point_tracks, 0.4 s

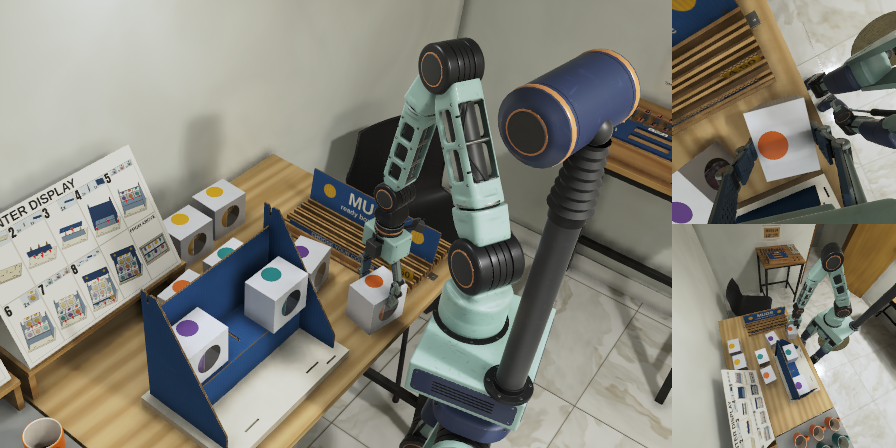R 99 148 1906, -9 76 64, 66 53 -53, 83. Base. Camera 1388, 9 -76 -64
0: (384.1, 248.4, 1.829)
1: (362.4, 274.3, 1.933)
2: (392.9, 299.4, 1.878)
base: (0.000, 0.000, 0.000)

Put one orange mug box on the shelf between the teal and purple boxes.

0: (379.4, 226.7, 1.767)
1: (359.1, 257.3, 1.868)
2: (390.9, 280.0, 1.814)
